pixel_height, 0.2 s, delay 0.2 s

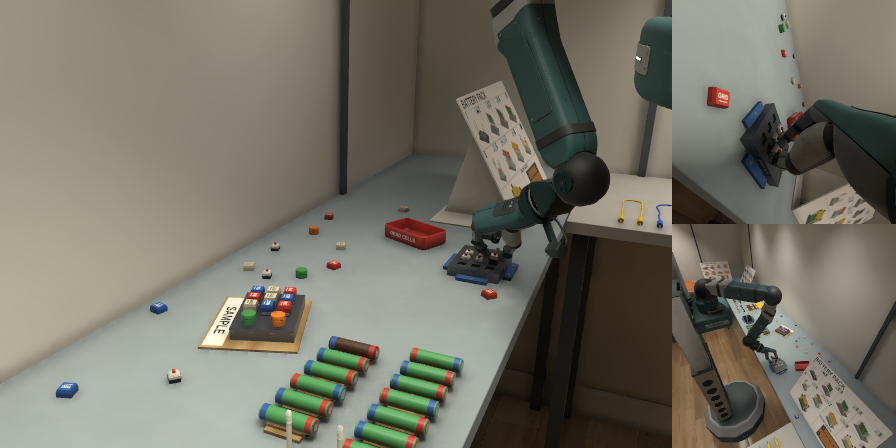R 274 387 1020, 17 83 54, -90 -9 43, 3, tips 15 34 124, 16 59 125, 6 43 70. Base. Camera 426, 0 31 95, 100 -1 0

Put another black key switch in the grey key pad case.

R493254036500497496497t500502499i500498500m500500500 B500500500
